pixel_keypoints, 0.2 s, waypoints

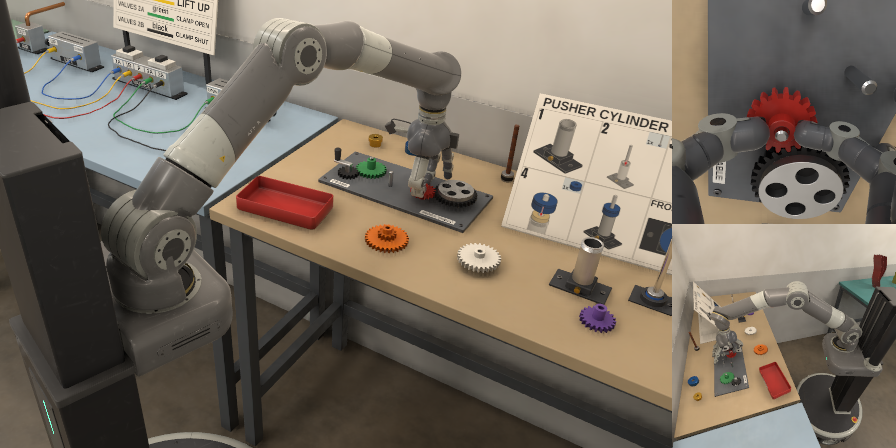R 205 -85 1600, -2 83 56, 41 -50 76, 18, tips 0 -23 158, 30 97 176, 0 18 160, -30 97 176. Base. Camera 863, 2 -83 -56

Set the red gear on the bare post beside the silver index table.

R591373498583449496589435500t500497500i500500500m500503500r500500500 B501500500
